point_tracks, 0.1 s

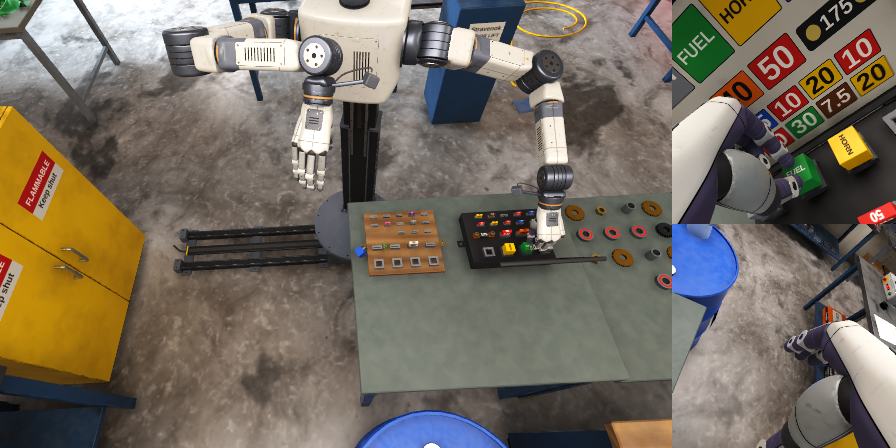R -28 -131 817, 4 50 86, -21 85 -48, 96, tips 15 -12 123, 21 106 124, 4 106 125, -13 107 122, -28 104 102. L 607 60 1138, 4 51 86, -4 -86 51, 0, tips 15 -35 124, 16 -58 126, 6 -44 74, -10 -40 66, -22 -39 60. Base. Camera 2019, -4 -50 -86
0: (318.1, 124.5, 0.713)
1: (328.1, 144.7, 0.845)
2: (316.3, 184.8, 0.789)
3: (0.015, -0.012, 0.123)
4: (0.021, 0.106, 0.124)
5: (0.004, 0.106, 0.125)
6: (-0.013, 0.107, 0.122)
7: (-0.028, 0.104, 0.102)
10: (548.3, 222.7, 1.035)
11: (529.2, 239.4, 1.143)
12: (531.3, 245.2, 1.133)
13: (0.015, -0.035, 0.124)
14: (0.016, -0.058, 0.126)
15: (0.006, -0.044, 0.074)
16: (-0.010, -0.040, 0.066)
17: (-0.022, -0.039, 0.060)
base: (0.000, 0.000, 0.000)

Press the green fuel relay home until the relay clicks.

0: (318.2, 124.5, 0.713)
1: (328.2, 144.7, 0.845)
2: (316.4, 184.8, 0.789)
10: (546.3, 224.1, 1.051)
11: (527.3, 239.3, 1.161)
12: (529.2, 245.2, 1.151)
14: (0.016, -0.059, 0.126)
16: (-0.010, -0.040, 0.065)
